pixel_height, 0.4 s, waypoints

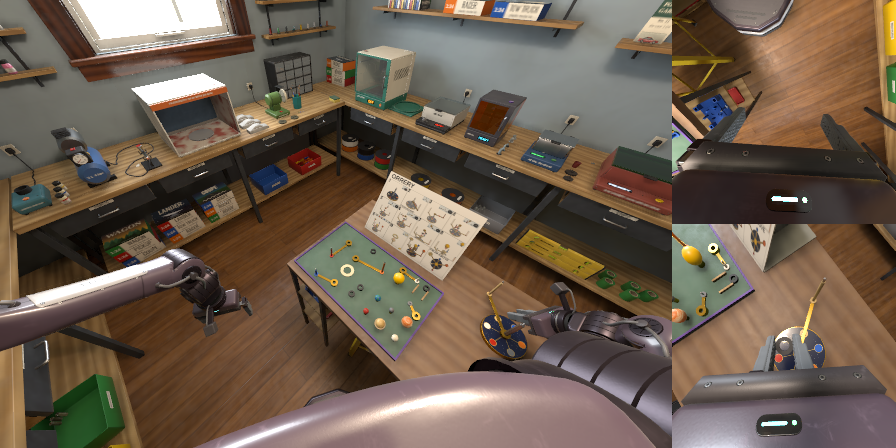R 550 691 248, -14 87 48, 96 0 27, 24. L -332 716 251, 0 100 0, -97 0 -26, 110. Base. Camera 856, 0 75 67, 100 0 0

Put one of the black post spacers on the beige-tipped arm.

R524310165500497500476 L229315139 B500500500
